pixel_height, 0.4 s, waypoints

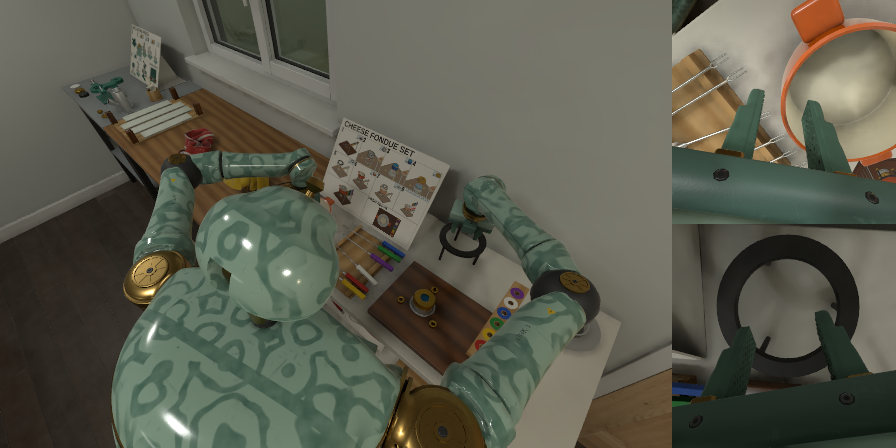R 352 699 579, 12 96 24, 89 1 -46, 52. L -116 709 658, 0 100 -1, -4 1 100, 34. Base. Camera 824, -3 75 67, 100 4 0

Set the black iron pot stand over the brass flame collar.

R462237091500501500500 L307218115
